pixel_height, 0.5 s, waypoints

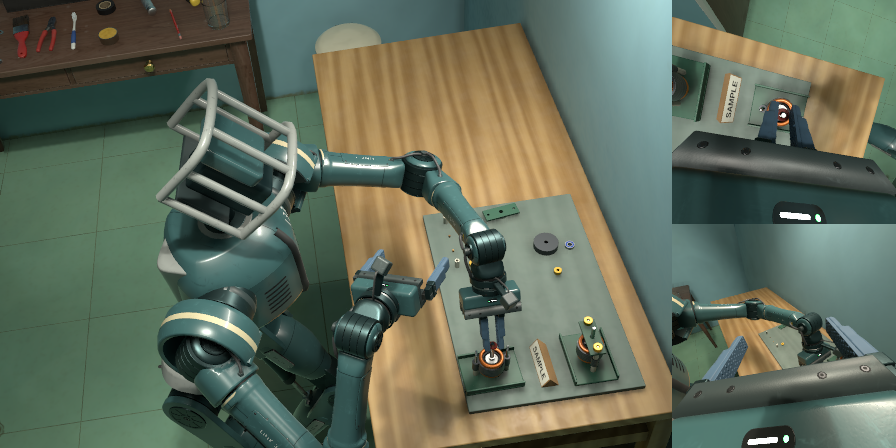R 11 1203 965, 43 25 87, 90 -21 -39, 110. L 164 1504 990, 5 90 -44, -99 -1 -13, 16. Base. Camera 1635, -7 75 66, 100 10 0

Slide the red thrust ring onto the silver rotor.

L492352093500500500496 B500500500
